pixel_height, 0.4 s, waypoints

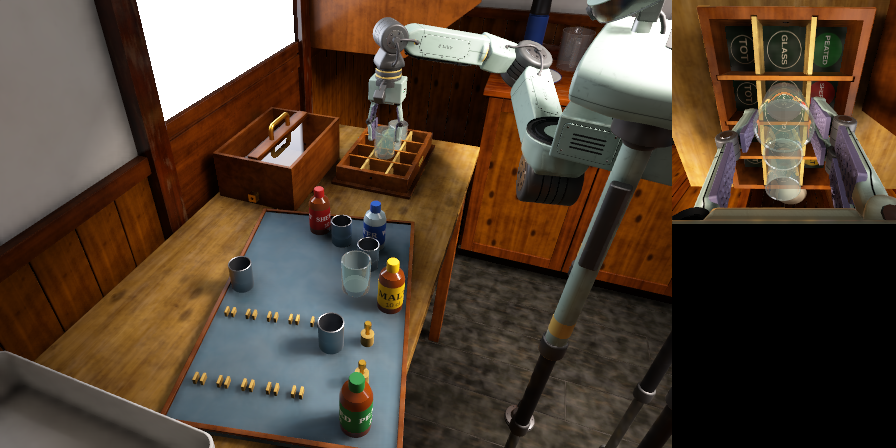R 125 551 1143, 1 100 0, -93 1 36, 54. Base. Camera 665, 0 59 80, 100 1 0

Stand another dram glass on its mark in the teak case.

R384141088500500500496 B500500500
